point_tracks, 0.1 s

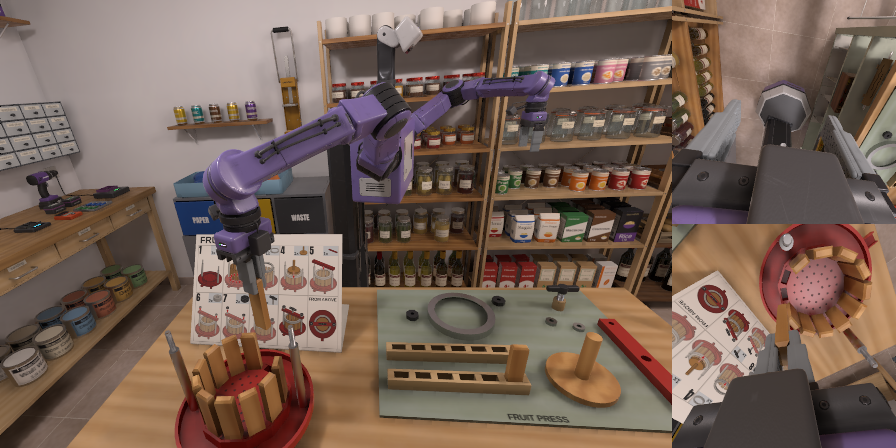R -156 115 605, 7 91 40, -51 38 -77, 13. L 725 -295 1188, 7 91 40, -13 41 -90, 94. Base. Camera 625, -7 -91 -40
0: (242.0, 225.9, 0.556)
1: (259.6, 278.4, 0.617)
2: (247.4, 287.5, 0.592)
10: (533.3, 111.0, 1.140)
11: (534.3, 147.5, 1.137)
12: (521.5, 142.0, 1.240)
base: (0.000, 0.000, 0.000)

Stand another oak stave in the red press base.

0: (242.7, 237.7, 0.563)
1: (257.8, 290.3, 0.619)
2: (250.5, 296.0, 0.603)
10: (533.2, 111.0, 1.140)
11: (534.2, 147.5, 1.136)
12: (521.4, 142.0, 1.239)
